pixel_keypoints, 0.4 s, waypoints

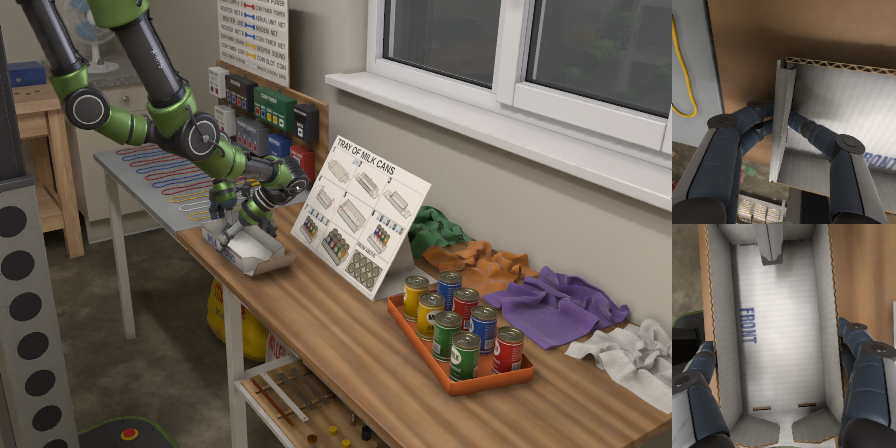R -227 42 1838, -25 62 74, 83 -26 50, 126, tips 0 -81 140, 12 61 149, -12 64 149. L -312 13 1951, -12 83 54, 56 51 -65, 3, tips 0 11 141, 12 -9 144, -12 -10 144. Base. Camera 1638, 1 -91 -41

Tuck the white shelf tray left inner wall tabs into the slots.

R420480501390534503435514499t500504502i500493502m500499501 L387449502388508502385504499t500490497i500513495m500513495 B500500500
